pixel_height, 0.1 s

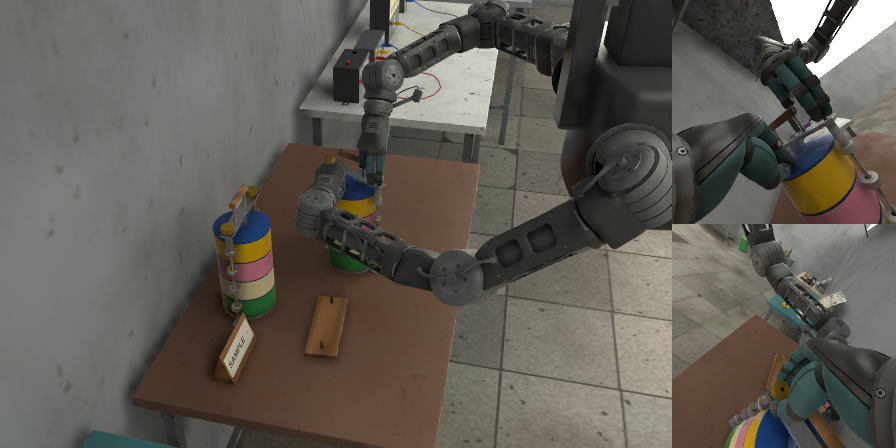R 86 848 1381, 0 100 1, -25 0 -97, 27, tips 16 25 124, 23 67 125, 7 67 125, -10 43 56. L -3 888 1386, 12 73 67, -13 68 -72, 0, tips 15 -46 120, 24 -49 125, 6 -50 125, -10 -41 63. Base. Camera 1125, -1 58 81, 100 1 0

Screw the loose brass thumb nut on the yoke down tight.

R377175277500452500499t500500500i500499500m500500500r500499501 L339195222498500500500t500504502i499504499m499505498r500500499 B500500500
